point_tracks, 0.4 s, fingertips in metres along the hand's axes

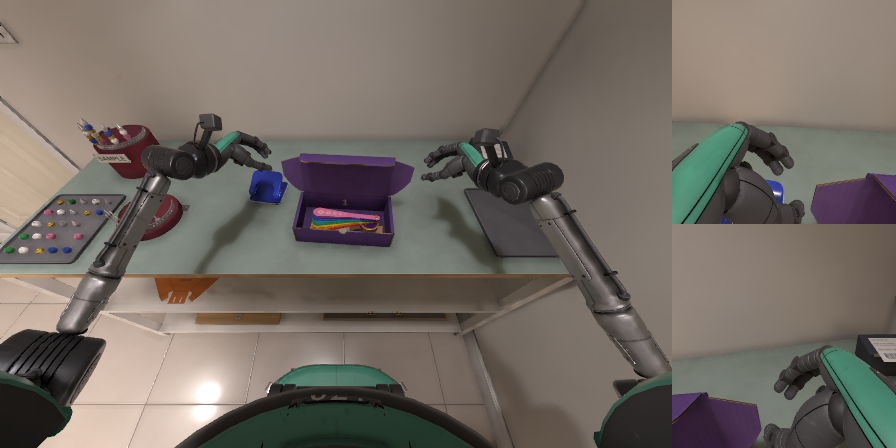R 228 -136 551, -57 12 81, 41 -82 41, 34, tips 15 22 124, 24 71 126, 6 71 125, -10 40 66, -21 39 59. L -180 -164 572, 64 20 74, 26 85 -45, 34, tips 15 -22 125, 23 -71 126, 6 -72 126, -10 -40 66, -22 -39 60. Base. Head 0 46. Camera 1304, 0 -61 -79
0: (481.9, 149.2, 0.454)
1: (425.3, 175.9, 0.540)
2: (430.5, 160.2, 0.562)
3 thumb: (0.015, 0.022, 0.124)
4 index: (0.024, 0.071, 0.126)
5 middle: (0.006, 0.071, 0.125)
6 ring: (-0.010, 0.040, 0.066)
7 little: (-0.021, 0.039, 0.059)
10: (215.9, 135.9, 0.483)
11: (265.9, 166.5, 0.560)
12: (263.4, 151.1, 0.584)
13 thumb: (0.015, -0.022, 0.125)
14 index: (0.023, -0.071, 0.126)
15 middle: (0.006, -0.072, 0.126)
16 ring: (-0.010, -0.040, 0.066)
17 little: (-0.022, -0.039, 0.060)
base: (0.000, 0.000, 0.000)
head: (0.001, 0.802)

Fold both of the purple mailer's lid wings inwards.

0: (463.0, 153.7, 0.475)
1: (411.4, 178.6, 0.561)
2: (417.0, 163.4, 0.583)
5 middle: (0.007, 0.071, 0.126)
6 ring: (-0.010, 0.041, 0.065)
10: (232.6, 143.5, 0.504)
11: (278.7, 172.0, 0.580)
12: (275.7, 156.8, 0.605)
16 ring: (-0.010, -0.040, 0.065)
17 little: (-0.021, -0.039, 0.060)
head: (0.001, 0.801)
